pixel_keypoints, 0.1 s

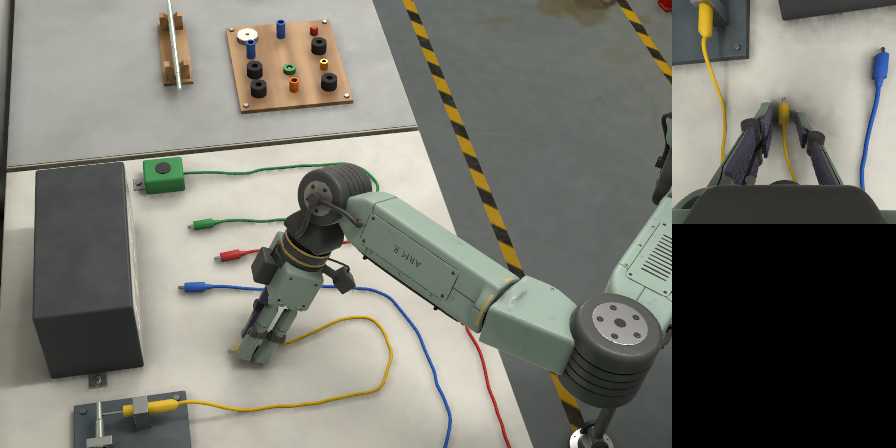R -107 151 1315, -43 76 49, -19 -60 78, 30. Base. Camera 1876, 3 -68 -73

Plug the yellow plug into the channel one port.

R455570501419677510417661492 B500500500
